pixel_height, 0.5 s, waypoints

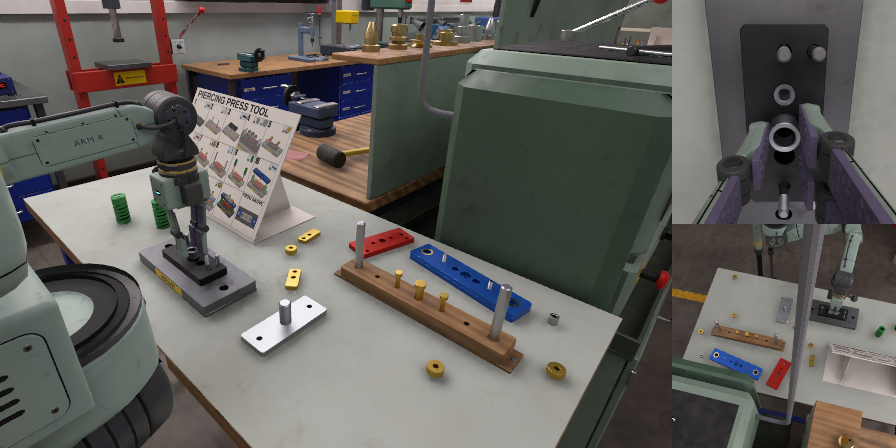R -266 414 682, 0 100 0, 69 0 72, 20. Base. Camera 485, 1 47 88, 100 -2 0

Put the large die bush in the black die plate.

R190247064500500500480
